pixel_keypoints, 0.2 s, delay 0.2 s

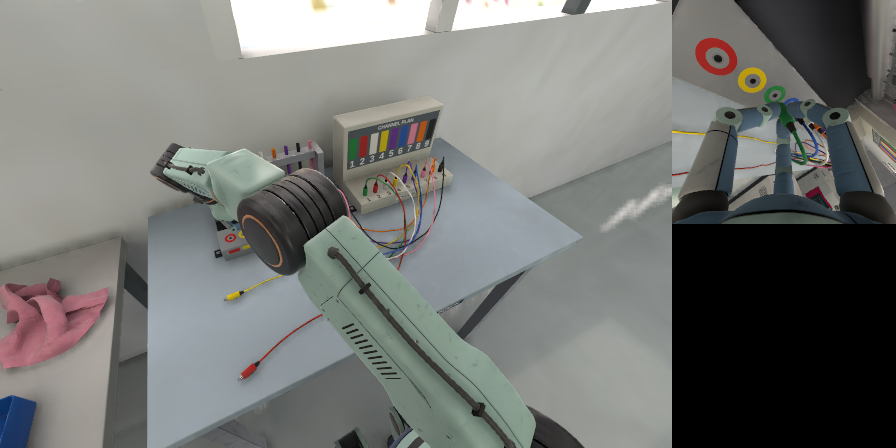R -227 -9 755, 33 40 86, 67 -74 9, 10, tips 0 -13 144, 11 6 144, -12 6 145. Base. Camera 631, 0 -69 -73

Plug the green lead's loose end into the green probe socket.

R390468516416501515421493514t500514492i485491491m516491490
